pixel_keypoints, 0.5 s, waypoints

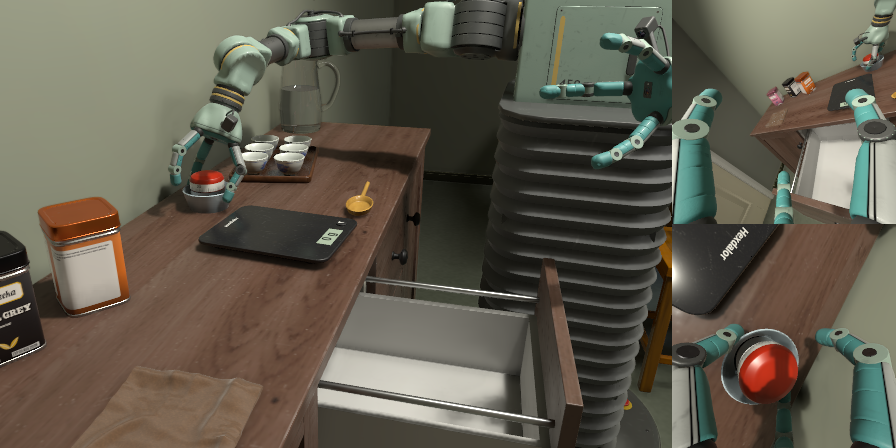R -251 -71 1051, -32 95 -3, -94 -31 10, 94, tips 0 -58 147, 42 24 147, -51 29 147. L 317 -159 735, -97 15 -17, -21 -32 92, 142, tips 0 82 147, 71 -41 147, -71 -41 147. Camera 1211, 0 -92 -39

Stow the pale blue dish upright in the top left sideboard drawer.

R385336491385440493343419490t500515499i484491497m517487498 L828298500711302500790326500
